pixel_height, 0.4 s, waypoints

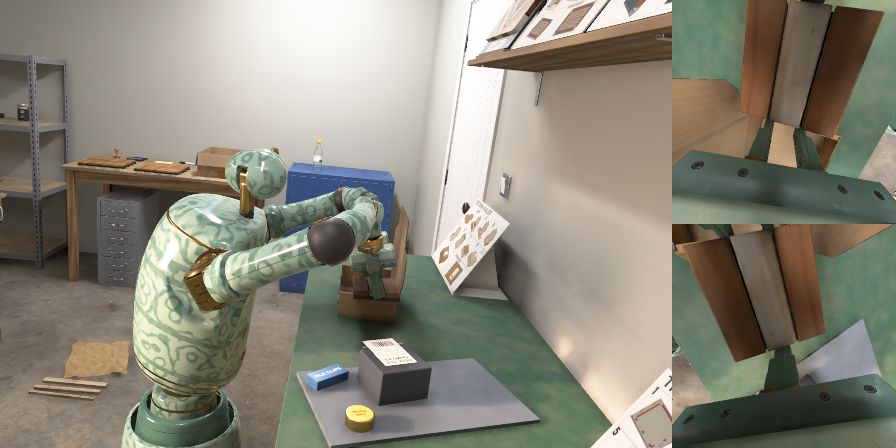R 152 491 1270, 24 97 2, 97 -24 -2, 0. L 152 498 1409, 24 97 -5, -97 24 2, 28. Base. Camera 632, 2 24 97, 100 -10 0

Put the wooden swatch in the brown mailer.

R376291143502500500500 L371276135499501500499 B500517500
